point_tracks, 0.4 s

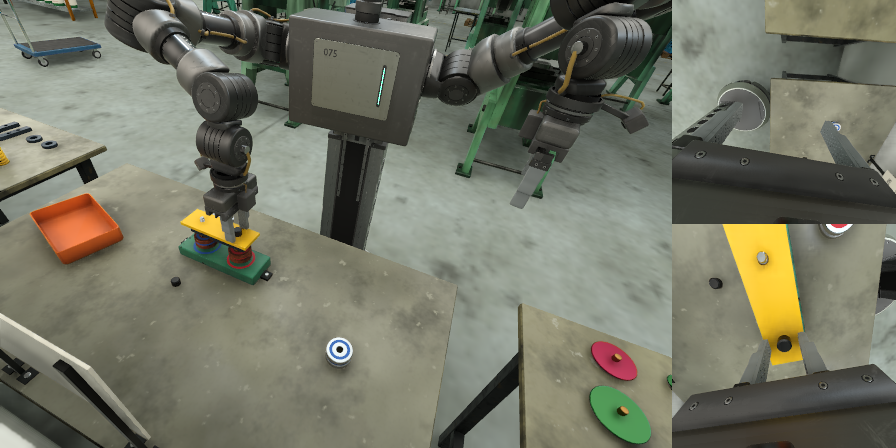R -217 13 708, -10 75 65, 39 -57 72, 39. L 323 -69 551, -10 75 65, -54 51 -67, 110. Base. Camera 612, 10 -75 -65
0: (229.9, 183.3, 0.630)
1: (227.7, 236.9, 0.687)
2: (244.2, 221.2, 0.729)
10: (563.4, 114.5, 0.473)
11: (518.1, 200.4, 0.507)
12: (529.4, 167.7, 0.594)
base: (0.000, 0.000, 0.000)

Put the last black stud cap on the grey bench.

0: (230.0, 183.2, 0.630)
1: (233.5, 231.4, 0.701)
2: (239.1, 226.1, 0.716)
10: (563.5, 114.3, 0.473)
11: (518.1, 200.2, 0.507)
12: (529.4, 167.5, 0.594)
